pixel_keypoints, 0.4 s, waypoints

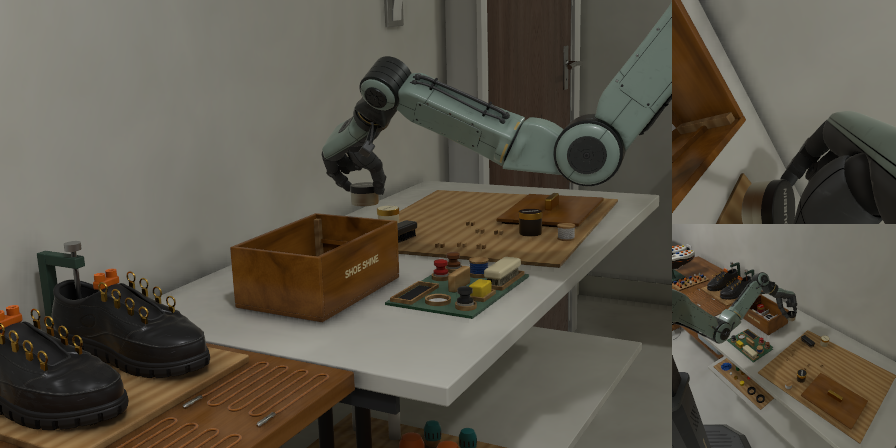R 50 -72 1659, 34 68 65, -83 -10 54, 29, tips 19 24 148, 20 90 150, 8 54 76, -13 51 67. Base. Camera 481, -5 -97 -24

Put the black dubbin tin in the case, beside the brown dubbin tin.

R481367453523447439514442441t501518496i502482497m500500501r500500500 B500500500
